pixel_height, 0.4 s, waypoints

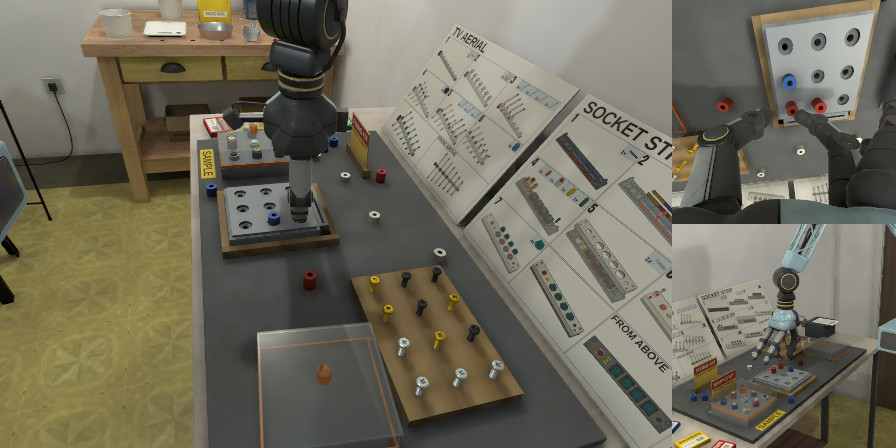R -31 381 549, 0 100 5, -10 -5 99, 28, tips 0 -27 176, 30 124 157, 0 25 179, -30 123 159. Camera 483, 5 61 79, 100 -7 0

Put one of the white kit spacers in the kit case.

R392207106500457501501t500500500i500500500m500500500r500502498
